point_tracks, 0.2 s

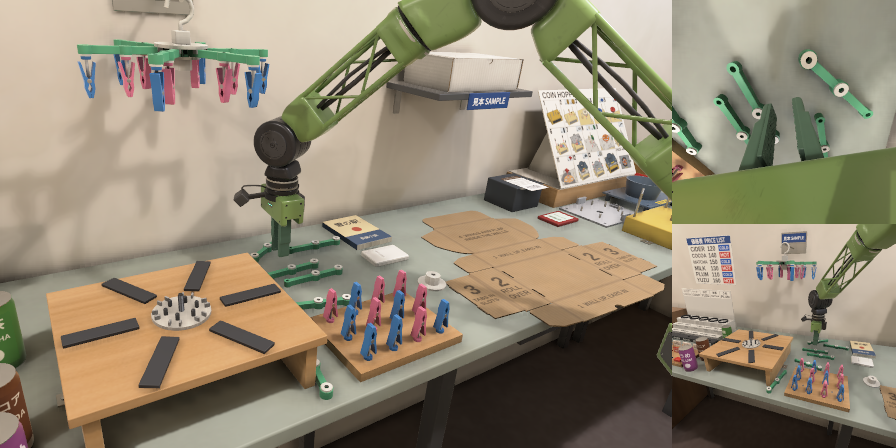R -117 62 1026, -7 92 39, -49 -38 79, 22. Base. Camera 497, 7 -92 -40
0: (280.7, 199.0, 0.978)
1: (283.3, 256.9, 1.009)
2: (275.2, 248.4, 1.042)
base: (0.000, 0.000, 0.000)

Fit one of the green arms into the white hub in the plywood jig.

0: (282.5, 197.6, 0.981)
1: (282.2, 255.7, 1.009)
2: (277.9, 246.8, 1.046)
